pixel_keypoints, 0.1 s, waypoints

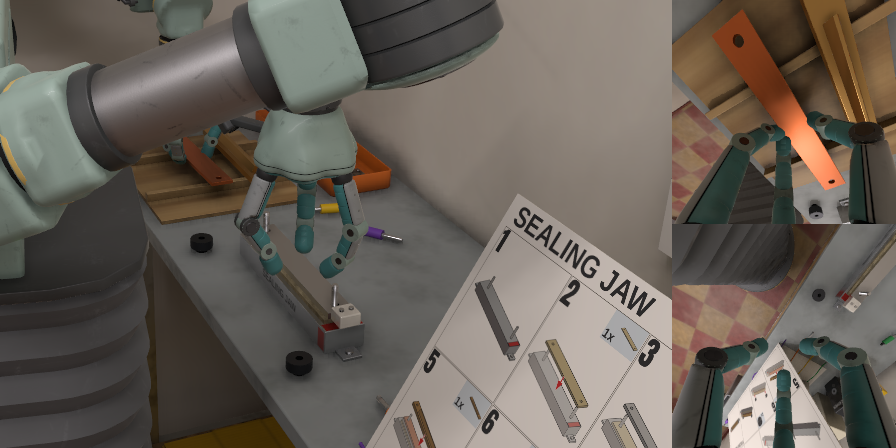R -31 28 1046, -4 89 45, 88 -18 44, 41, tips 0 -29 146, 25 14 146, -25 14 147. L -227 -104 1656, -4 90 44, 90 -16 41, 17, tips 0 37 146, 3 -4 146, -6 -4 145. Base. Camera 688, 4 -90 -44

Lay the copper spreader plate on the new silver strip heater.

R470366499439552501493534499t500500500i500499500m500500500 L345270498364383500328389495t500460480i461525450m537522456 B500500500
